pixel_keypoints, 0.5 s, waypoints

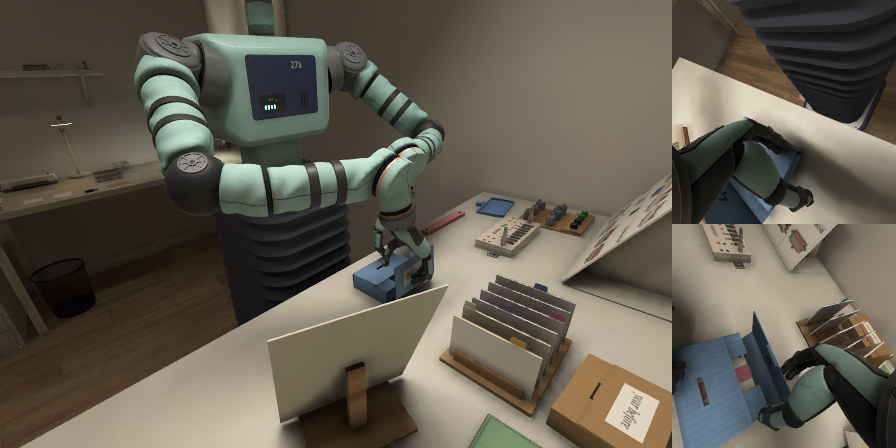R 127 89 619, -27 73 63, 88 45 -15, 49, tips 13 9 104, 18 69 105, 3 72 106. L 146 45 758, 46 72 52, 78 -61 15, 60, tips 13 -3 104, 18 -75 106, 3 -75 105. Base. Camera 422, -6 -91 -41

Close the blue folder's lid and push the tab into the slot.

R595497503556559497587579492t500502500i500497500m500497500 L540474505574512505547546505t500499500i500493499m500499500 B500500500
